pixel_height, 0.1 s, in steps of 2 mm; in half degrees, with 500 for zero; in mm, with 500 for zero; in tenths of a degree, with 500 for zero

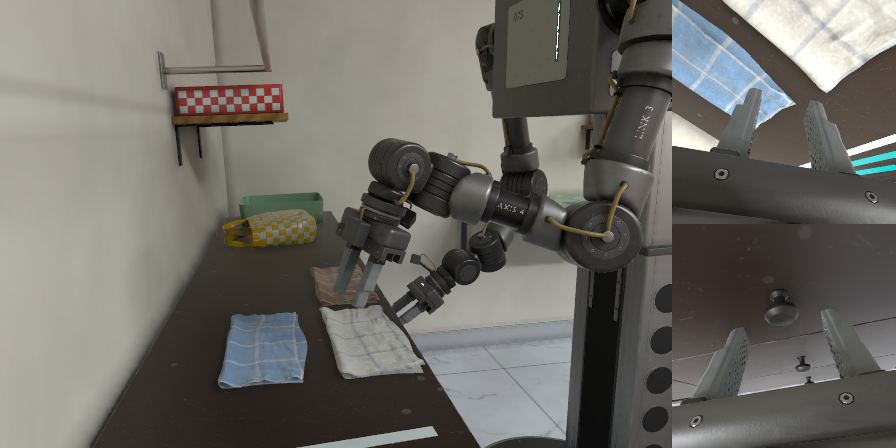R 127 472 1099, -81 57 -10, -12 0 99, 62. L 13 251 688, -37 93 -5, 57 19 -80, 38. Base. Camera 1162, -1 20 98, 100 4 0

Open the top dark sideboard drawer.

R390319342 L350291455 B500500500
